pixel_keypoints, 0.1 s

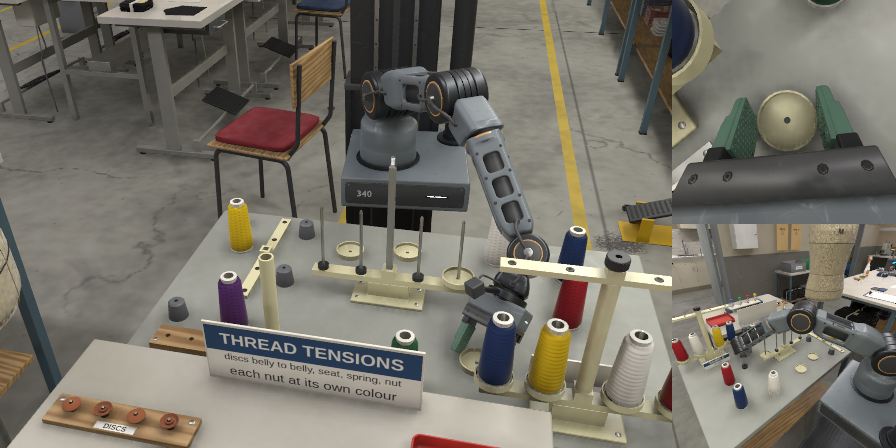R 237 221 1071, -47 88 -6, -73 -35 59, 58. Camera 1566, -2 -85 -53

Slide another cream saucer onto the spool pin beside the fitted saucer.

R672593495658702496621673494
